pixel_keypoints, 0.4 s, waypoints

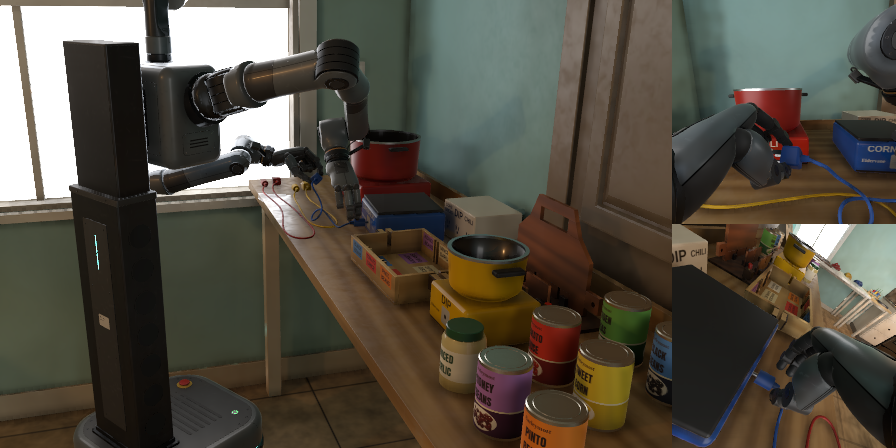R 42 -30 1751, 10 94 32, 14 30 -94, 28, tips 16 24 123, 26 69 124, 6 69 124, -13 40 66. L -61 -139 1955, 66 74 -15, -73 58 -35, 7, tips 8 -30 122, 25 -62 125, 6 -45 63, -14 -43 56. Base. Camera 574, 1 -95 -31

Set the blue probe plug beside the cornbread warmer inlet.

R501401493504465493507472493t500500500i500500500m500500500r500500500 L451382500475430501480424499t514463484i497535481m500500500r500500500 B500500500
